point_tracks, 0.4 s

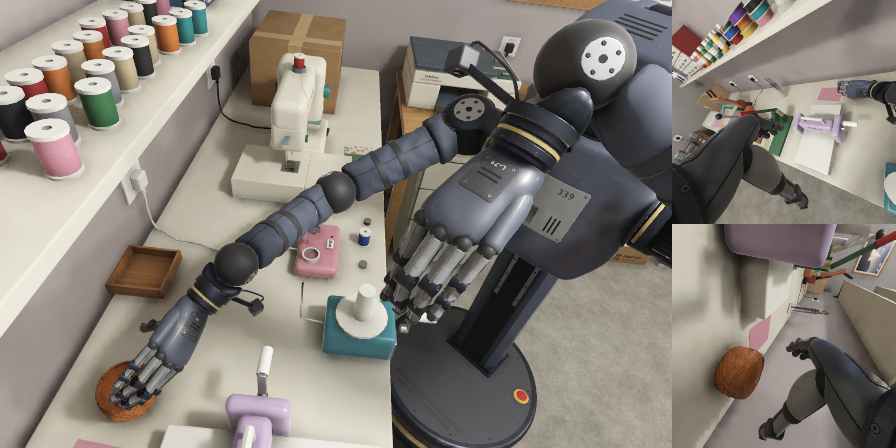R -321 224 650, -90 39 20, 14 68 -71, 96, tips 15 -18 120, 21 112 121, 4 112 122, -13 113 118, -28 109 99. L 99 45 420, -9 73 68, 75 -40 53, 96, tips 15 12 123, 21 -106 124, 4 -106 125, -13 -107 122, -28 -104 102. Camera 1506, 9 -73 -68
0: (198.2, 337.1, 0.627)
1: (143.3, 330.6, 0.692)
2: (128.1, 397.9, 0.609)
3: (0.015, -0.018, 0.120)
4: (0.021, 0.112, 0.121)
5: (0.004, 0.112, 0.122)
6: (-0.013, 0.113, 0.118)
7: (-0.028, 0.109, 0.099)
10: (466.1, 172.4, 0.339)
11: (462.2, 242.7, 0.451)
12: (392.6, 293.6, 0.389)
13: (0.015, 0.012, 0.123)
14: (0.021, -0.106, 0.124)
15: (0.004, -0.106, 0.125)
16: (-0.013, -0.107, 0.122)
17: (-0.028, -0.104, 0.102)

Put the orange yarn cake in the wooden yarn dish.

0: (195.2, 340.7, 0.623)
1: (139.8, 333.7, 0.687)
2: (124.1, 401.8, 0.604)
5: (0.004, 0.111, 0.122)
7: (-0.029, 0.111, 0.097)
10: (465.5, 171.8, 0.339)
11: (461.8, 242.2, 0.451)
12: (392.2, 293.0, 0.390)
